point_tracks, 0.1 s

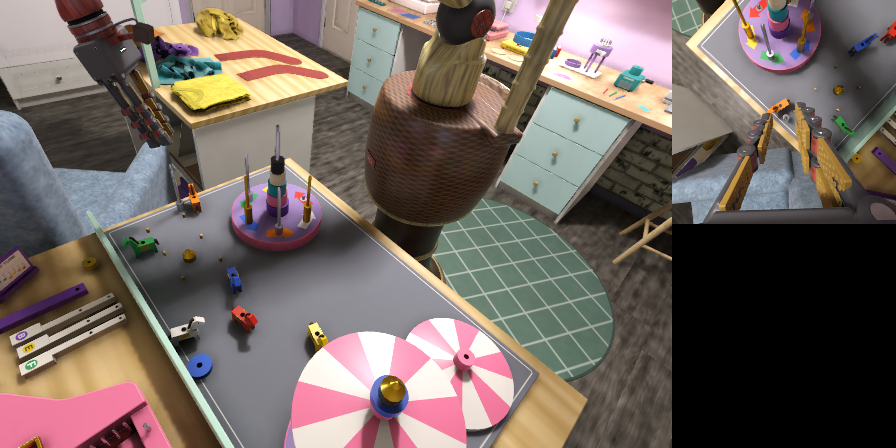R -345 -183 703, 24 70 67, -4 70 -71, 30. Camera 618, 12 -71 -70
0: (120.1, 69.9, 0.622)
1: (164.3, 123.7, 0.721)
2: (154.4, 136.9, 0.686)

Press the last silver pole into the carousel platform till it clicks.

0: (125.0, 85.0, 0.641)
1: (167.1, 135.6, 0.740)
2: (157.5, 149.0, 0.705)
